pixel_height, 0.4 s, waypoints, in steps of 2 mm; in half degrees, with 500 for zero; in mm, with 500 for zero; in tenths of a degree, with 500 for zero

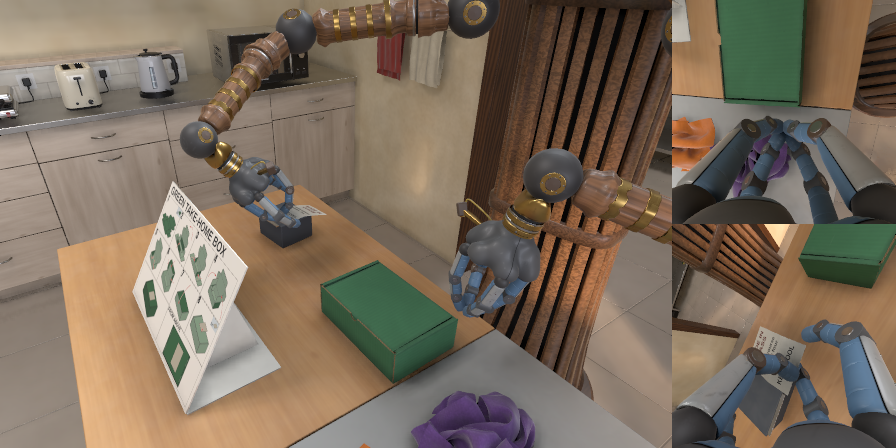R -117 525 970, 68 72 12, -71 69 -12, 0, tips 0 14 153, 47 0 178, 0 14 180, -132 0 166. L 242 541 631, -30 95 7, 19 -1 98, 0, tips 0 10 179, 12 -1 180, -2 -10 179, -14 1 179. Base. Camera 1487, -1 50 87, 100 1 0

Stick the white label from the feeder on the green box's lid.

R326237481500507499500t500500500i500500500m500493496r500500500 L468303473500500500499t500497498i494500497m500505497r505501497 B500500500
